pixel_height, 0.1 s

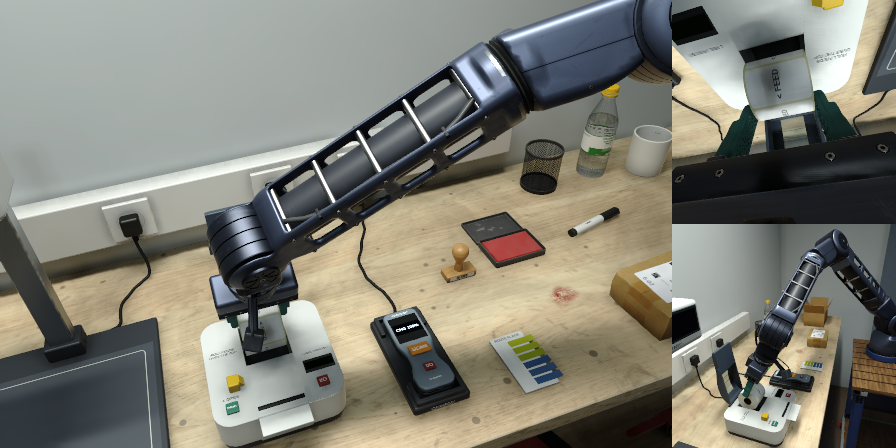R -156 620 582, -13 91 39, -95 0 -30, 64. Camera 756, -4 62 79, 100 6 0

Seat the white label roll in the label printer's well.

R260324108500500500490
